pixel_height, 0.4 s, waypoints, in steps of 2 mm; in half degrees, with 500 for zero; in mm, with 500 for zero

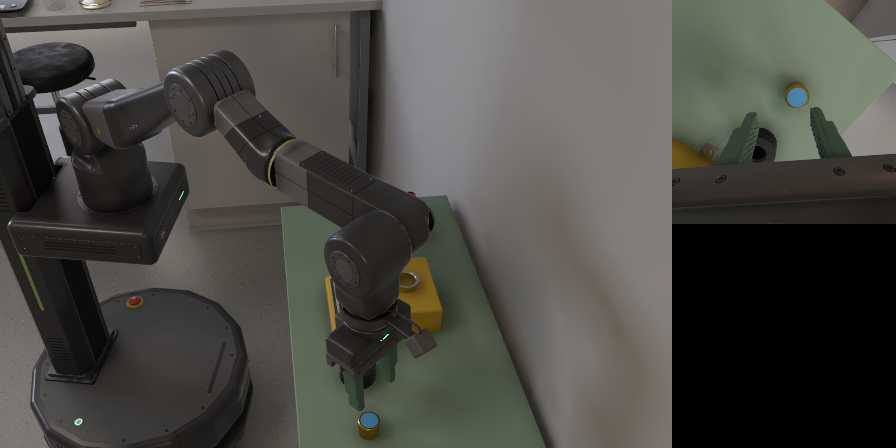R 45 733 555, 6 100 -6, -69 0 -73, 52. Camera 1648, 0 63 77, 100 0 0

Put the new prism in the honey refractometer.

R370404449500503500500
